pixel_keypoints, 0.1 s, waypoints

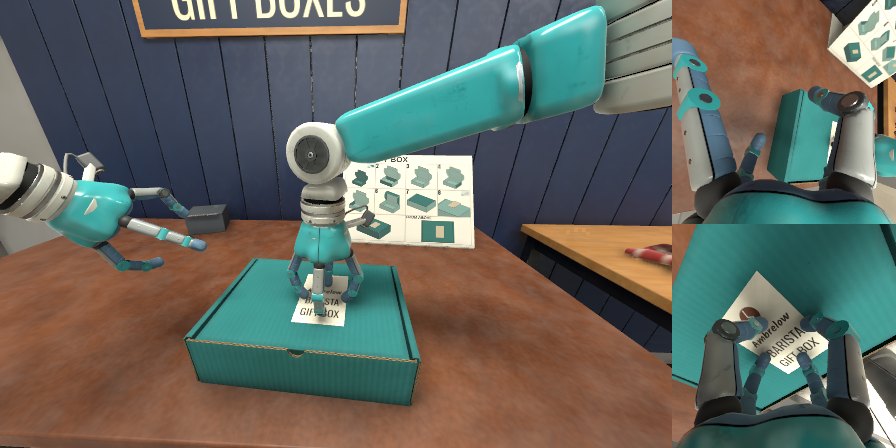R -18 110 356, 0 93 38, -12 37 -92, 50, tips 0 -32 124, 32 0 124, 0 31 124, -32 0 124. L -271 20 363, 34 37 86, 29 -91 28, 70, tips 0 42 123, 95 0 110, 0 -41 123, -94 0 110. Base. Head 0 22. Camera 332, 0 -93 -37

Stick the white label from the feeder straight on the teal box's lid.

R490498524494578528487625521t500495502i501500501m500498499r499500501 L234468502347479505319560500t500500500i502500498m500500500r497500498 B499500499
